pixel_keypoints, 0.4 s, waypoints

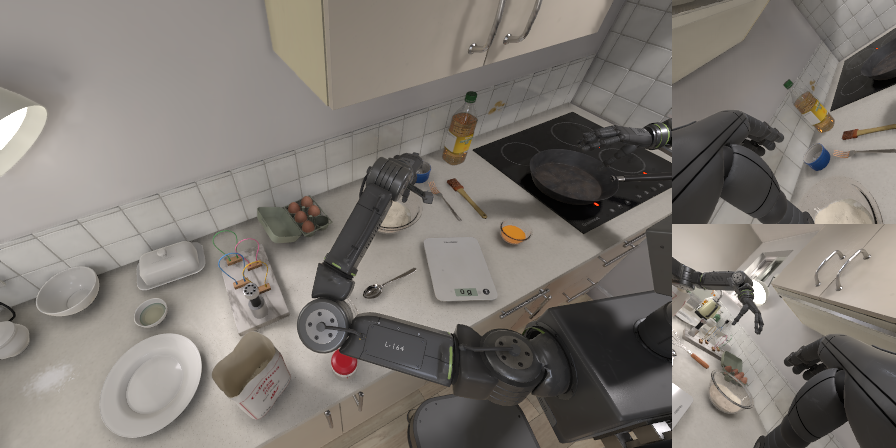R 661 -171 840, -63 49 60, -77 -44 -46, 81, tips 13 -10 103, 18 89 104, 3 90 105, -11 90 102, -24 88 86. L 186 -105 806, 20 35 91, -40 88 -25, 81, tips 13 10 103, 18 -89 104, 3 -90 105, -11 -90 102, -24 -88 86. Base. Camera 836, -4 -66 -75

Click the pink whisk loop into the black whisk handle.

R811353503762415503746384504t500500500 L575395502568460502582409502 B492525537
